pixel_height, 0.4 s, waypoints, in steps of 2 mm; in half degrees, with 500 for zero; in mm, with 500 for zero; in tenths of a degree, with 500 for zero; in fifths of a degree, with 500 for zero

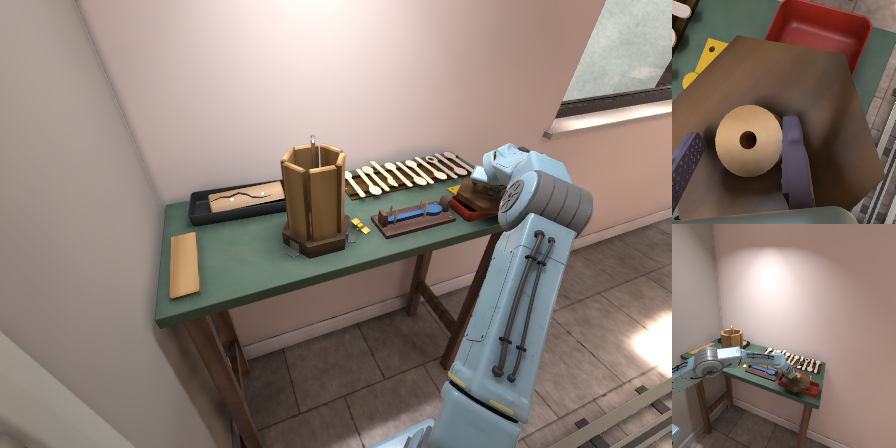R 491 484 795, 42 71 57, 80 1 -59, 66. Base. Head -21 38. Camera 1593, 0 61 79, 100 0 0

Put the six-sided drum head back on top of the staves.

R498188554500500500457 B500500500 E501500
